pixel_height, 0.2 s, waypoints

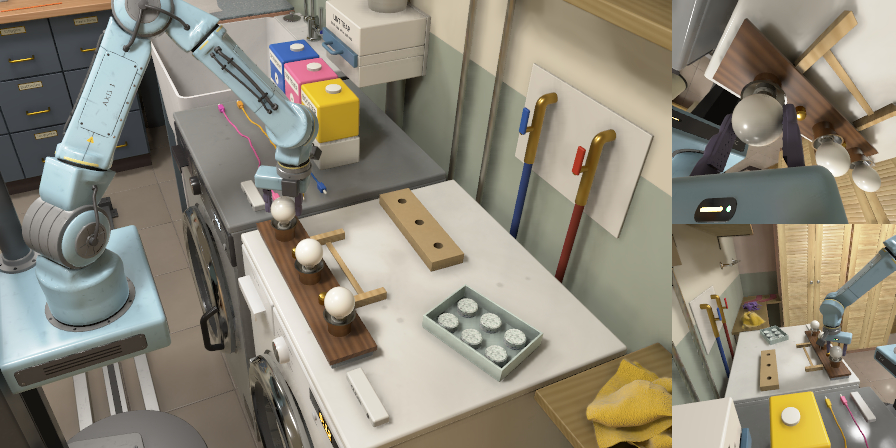R -84 780 1058, -1 100 -1, 98 0 -19, 52. Base. Camera 883, 0 61 79, 100 0 0

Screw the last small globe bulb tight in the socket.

R292211103499557499495 B500500500
